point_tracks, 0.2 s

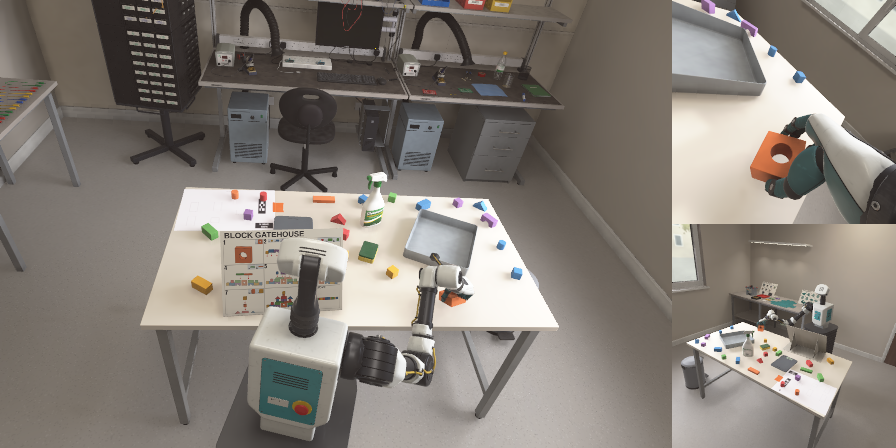R 432 265 1626, -13 67 73, 89 -25 38, 66, tips 15 6 124, 24 88 125, 6 87 125, -10 42 56, -22 42 51. Base. Camera 1256, 10 -77 -63
0: (463.0, 275.9, 1.538)
1: (442.6, 298.3, 1.610)
2: (460.8, 291.1, 1.643)
3: (0.015, 0.006, 0.124)
4: (0.024, 0.088, 0.125)
5: (0.006, 0.087, 0.125)
6: (-0.010, 0.042, 0.056)
7: (-0.022, 0.042, 0.051)
base: (0.000, 0.000, 0.000)

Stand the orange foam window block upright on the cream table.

0: (463.2, 272.3, 1.548)
1: (445.7, 297.7, 1.608)
2: (458.5, 290.4, 1.645)
3: (0.016, 0.019, 0.124)
4: (0.024, 0.081, 0.125)
5: (0.006, 0.082, 0.125)
6: (-0.011, 0.042, 0.056)
